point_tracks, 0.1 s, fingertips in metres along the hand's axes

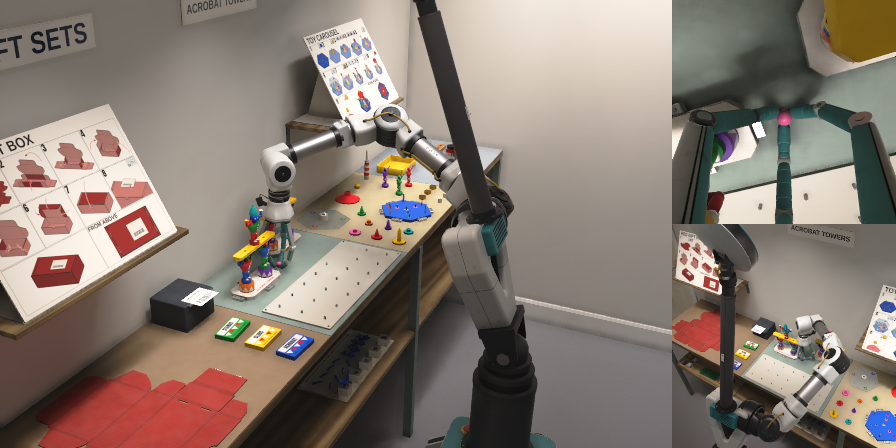R -165 114 2210, -3 91 42, 95 -9 28, 13, tips 0 -13 199, 11 7 199, -11 6 199. Camera 1002, 0 -91 -40
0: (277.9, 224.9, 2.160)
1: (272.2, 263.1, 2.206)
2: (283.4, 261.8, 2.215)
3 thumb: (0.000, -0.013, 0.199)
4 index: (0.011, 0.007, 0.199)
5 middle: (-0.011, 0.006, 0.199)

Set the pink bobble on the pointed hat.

0: (277.6, 220.9, 2.155)
1: (274.0, 259.0, 2.203)
2: (280.9, 258.2, 2.209)
3 thumb: (0.000, -0.006, 0.197)
4 index: (0.003, 0.002, 0.196)
5 middle: (-0.004, 0.002, 0.196)
